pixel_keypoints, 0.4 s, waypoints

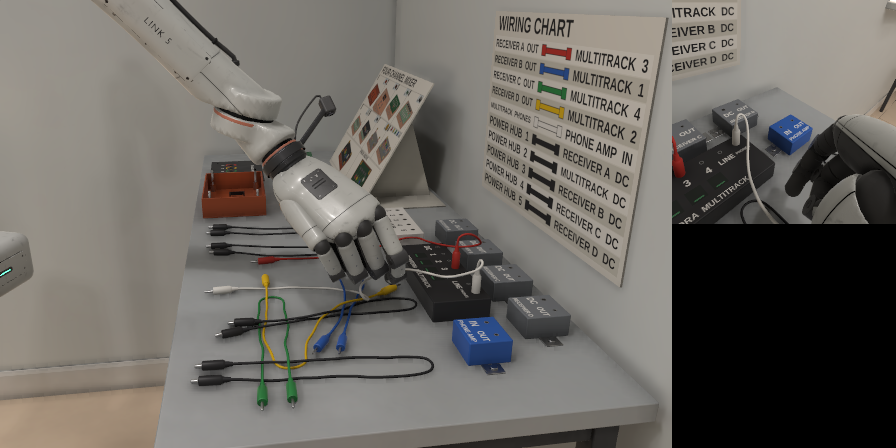R 57 68 894, 35 77 53, 56 28 -78, 34, tips 21 28 162, 22 105 163, 9 62 106, -14 57 94, -30 55 85. Base. Camera 422, 0 -94 -34

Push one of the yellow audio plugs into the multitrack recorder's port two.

R510463501530554495548568507t503511493i502490494m500500500r500500500l501500500
